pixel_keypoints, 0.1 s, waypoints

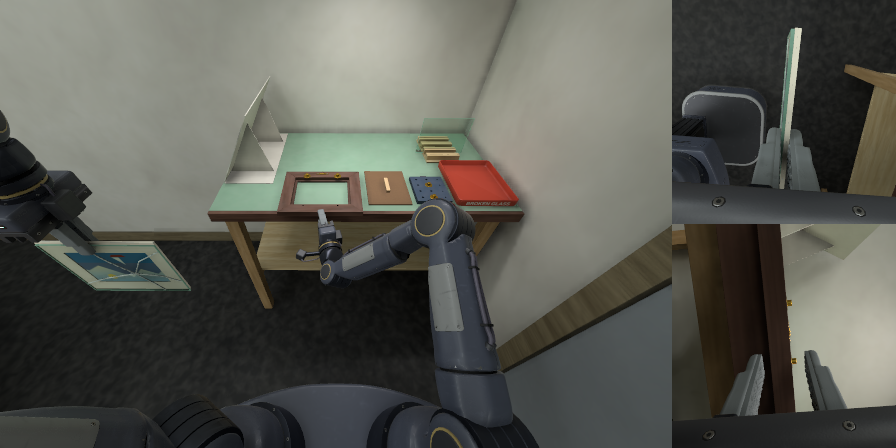R -48 -20 823, -22 -70 67, 0 -69 -72, 35. L -438 38 436, 0 70 72, 0 -72 70, 6. Base. Head 0 46. Camera 1451, 0 -69 -72

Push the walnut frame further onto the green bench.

R491530476485503497483472461 L191450500257524496249537505 B499500500 E501500
